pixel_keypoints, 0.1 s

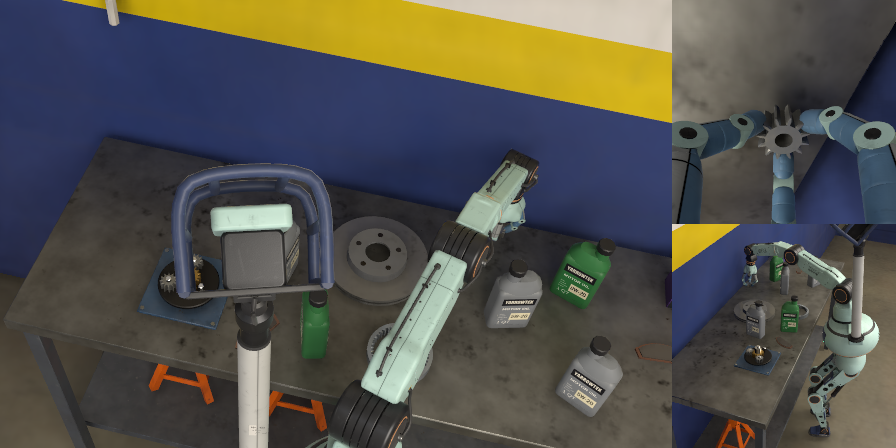R 411 13 2081, -2 55 84, 41 -76 51, 31, tips 0 -24 146, 20 11 146, -20 11 146. Base. Camera 2534, 7 -61 -79

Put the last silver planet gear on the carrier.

R665460482655505487660489482t500513495i482491491m519489490 B500500500
